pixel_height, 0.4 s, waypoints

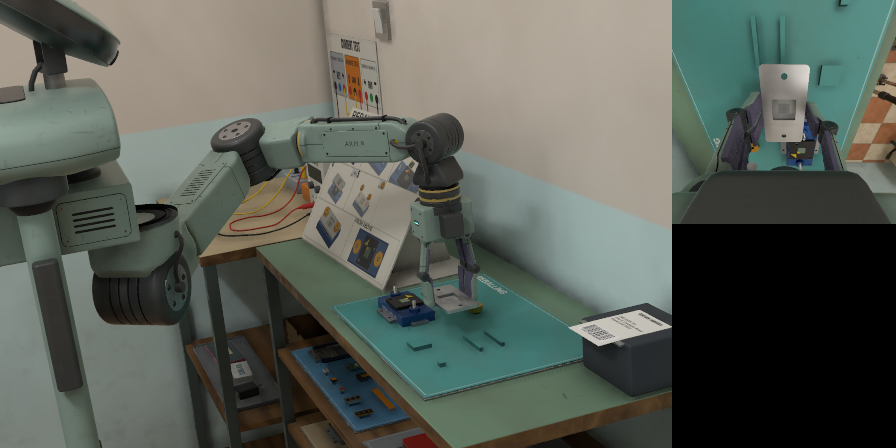R 117 567 1540, 1 100 0, -95 1 -32, 54. Camera 638, -3 27 96, 99 11 0

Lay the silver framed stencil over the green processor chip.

R409276075501500501496
